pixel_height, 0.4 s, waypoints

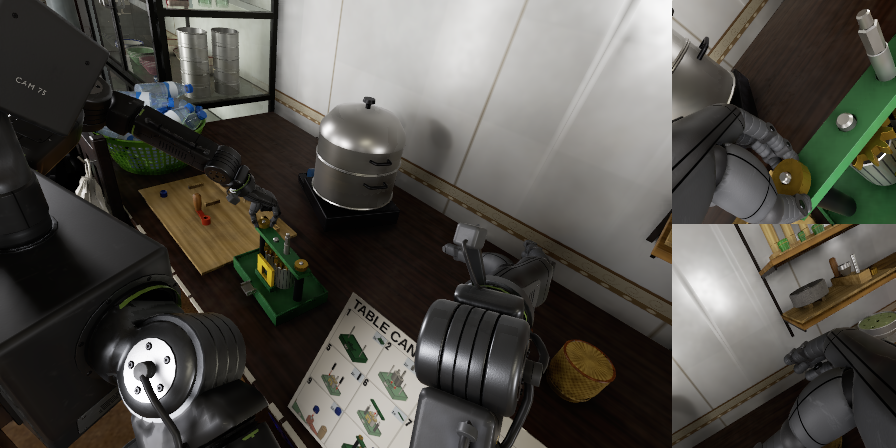R 226 257 330, -1 33 94, 99 -10 5, 81, tips 13 -10 103, 18 89 104, 3 90 105, -11 90 102, -24 88 86. L -111 599 778, 0 100 0, -92 0 -39, 24, tips 13 -20 104, 20 -56 106, 6 -57 105, -9 -34 55, -18 -32 50. Base. Camera 752, 8 59 80, 99 -14 0

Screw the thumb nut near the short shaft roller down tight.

R489248495500500500500t500500500 L263222153500500500481t505459479i497524490m498522490r500500497l501499496 B500500500
